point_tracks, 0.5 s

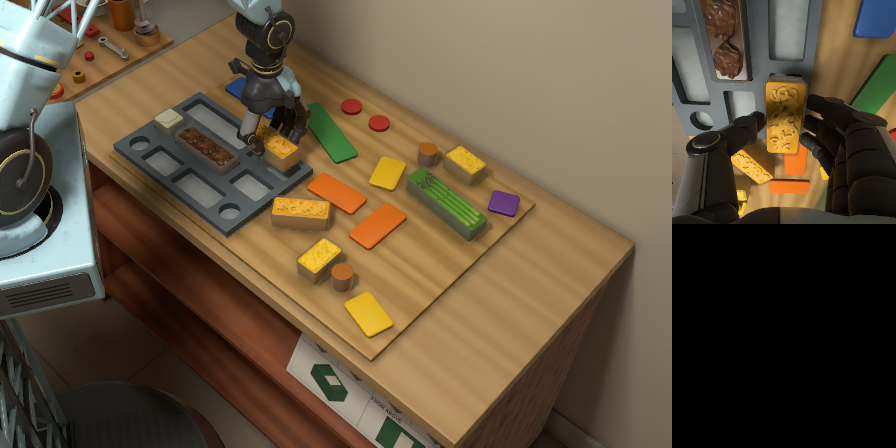R -132 -176 1672, -2 66 75, 68 -54 49, 48, tips 0 -36 176, 30 35 178, 0 35 178, -30 35 178. Base. Camera 1243, 2 -66 -75
0: (268.1, 91.5, 1.582)
1: (258.6, 145.2, 1.656)
2: (282.3, 129.2, 1.689)
3: (0.000, -0.036, 0.176)
4: (0.030, 0.035, 0.178)
5: (0.000, 0.035, 0.178)
6: (-0.030, 0.035, 0.178)
base: (0.000, 0.000, 0.000)

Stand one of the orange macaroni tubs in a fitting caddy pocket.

0: (267.8, 93.8, 1.588)
1: (260.9, 145.7, 1.664)
2: (279.5, 133.1, 1.691)
3: (0.000, -0.027, 0.173)
4: (0.030, 0.030, 0.177)
5: (0.000, 0.029, 0.177)
6: (-0.030, 0.030, 0.177)
